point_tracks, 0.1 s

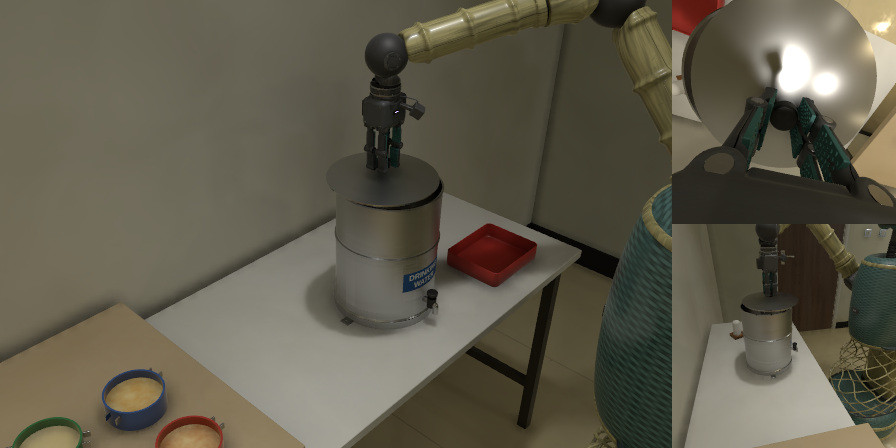R 101 -137 1556, 1 85 53, -65 40 -64, 29. Camera 1093, 1 -85 -52
0: (383.9, 106.6, 1.493)
1: (389.1, 155.0, 1.572)
2: (375.1, 162.9, 1.540)

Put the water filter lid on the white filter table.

0: (373.5, 111.7, 1.447)
1: (375.2, 163.7, 1.517)
2: (369.1, 167.2, 1.503)
